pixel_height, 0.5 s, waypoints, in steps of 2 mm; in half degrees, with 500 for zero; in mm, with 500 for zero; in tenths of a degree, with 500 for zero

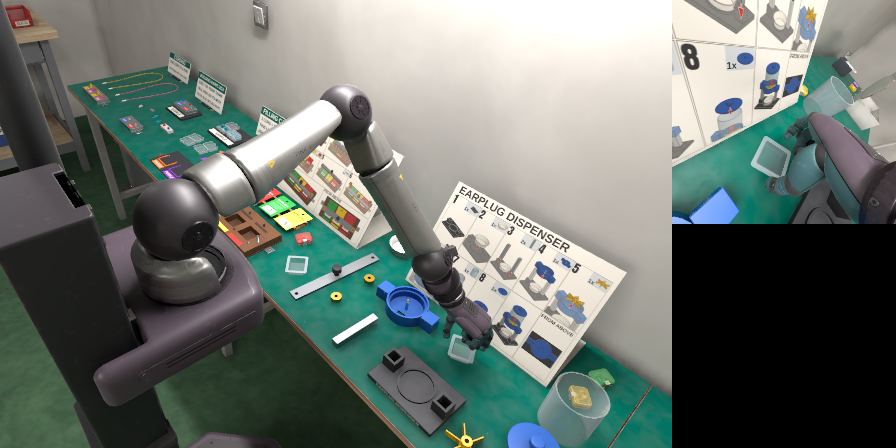R 335 833 650, 0 100 0, 92 0 -39, 44, tips 15 6 125, 15 87 125, 6 44 74, -10 40 66, -21 39 59. Base. Camera 1683, 3 62 79, 100 -5 0

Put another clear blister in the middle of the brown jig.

R463346413500500500499t500500500i500499500m500500500r500500500l500500500 B500500500
